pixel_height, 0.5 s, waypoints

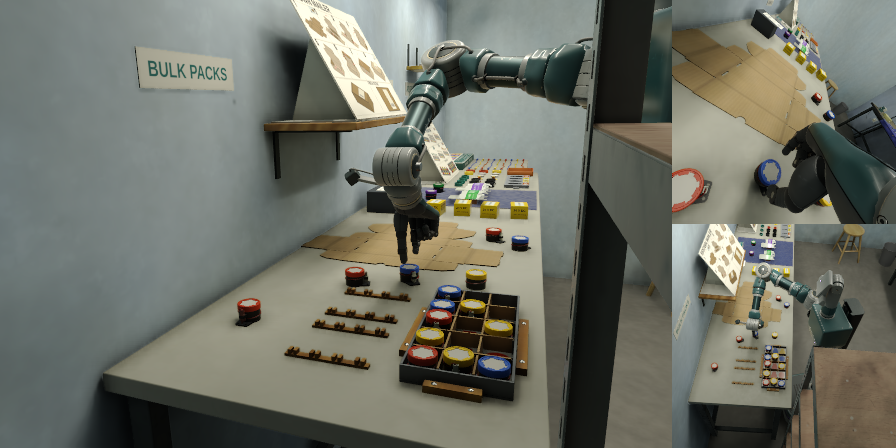R 146 304 994, 1 100 2, 50 -2 87, 31, tips 15 15 124, 15 78 125, 6 43 74, -10 40 66, -22 39 60. Base. Camera 367, -1 23 97, 100 3 0

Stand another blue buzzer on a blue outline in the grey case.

R408263037500499500501t500500500i500499500m500500500r500500500l500500500 B500500500
